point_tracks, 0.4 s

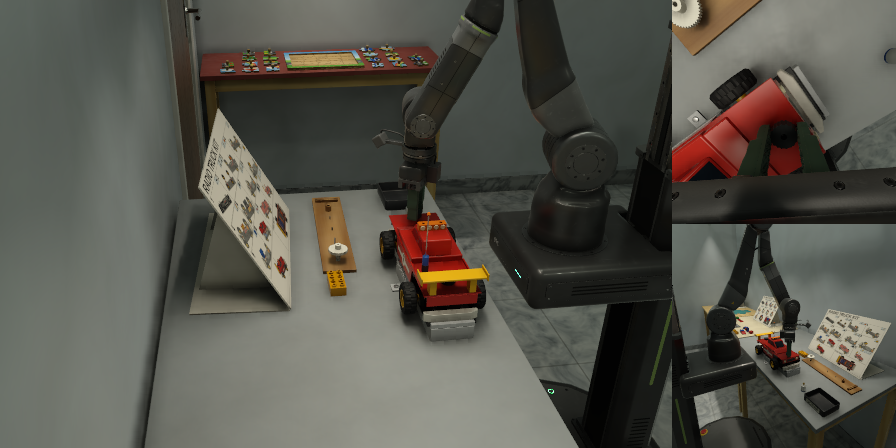R 167 -27 1485, 0 88 47, 40 -43 81, 26. Base. Camera 776, 0 -88 -47
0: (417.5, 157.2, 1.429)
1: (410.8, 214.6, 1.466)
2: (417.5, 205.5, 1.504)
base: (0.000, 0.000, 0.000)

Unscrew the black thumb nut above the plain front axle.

0: (417.8, 157.7, 1.428)
1: (410.3, 216.6, 1.459)
2: (418.7, 204.5, 1.509)
